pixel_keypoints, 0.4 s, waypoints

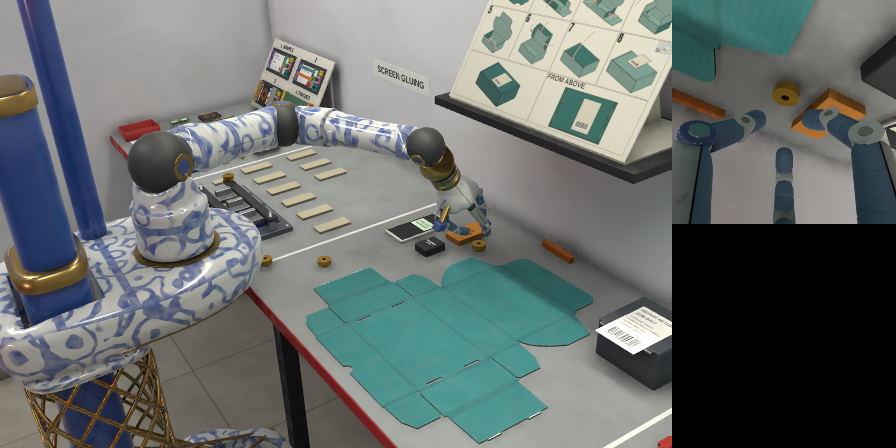R 300 1 1557, 51 60 62, -45 -43 78, 40, tips 0 -28 146, 24 14 146, -24 14 146. Base. Camera 808, -7 -88 -47

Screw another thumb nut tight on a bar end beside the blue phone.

R620447504650512501632492505t500501500i500500500m500500500 B500500500
